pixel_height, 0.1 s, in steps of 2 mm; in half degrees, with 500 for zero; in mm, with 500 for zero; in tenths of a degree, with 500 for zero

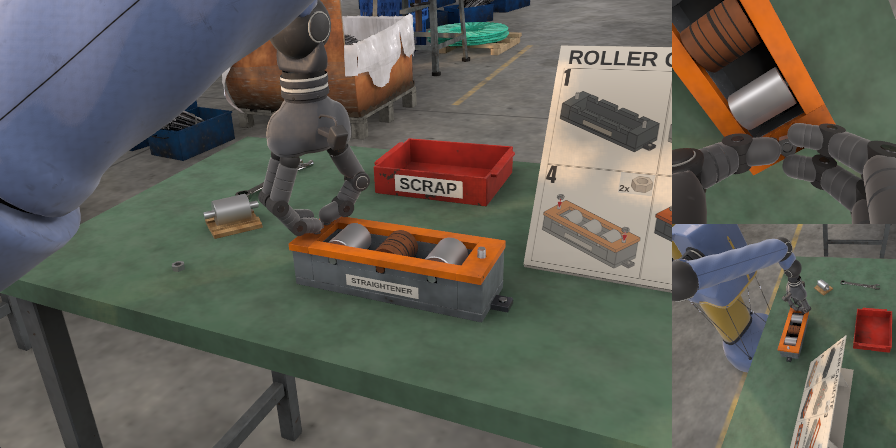R -56 384 831, -1 100 0, -89 -1 -45, 3, tips 0 -15 158, 15 13 161, -15 10 160. Base. Camera 1306, -4 42 91, 100 8 0

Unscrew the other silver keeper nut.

R317224460500451500497t500503499i500494497m500497499 B500500500
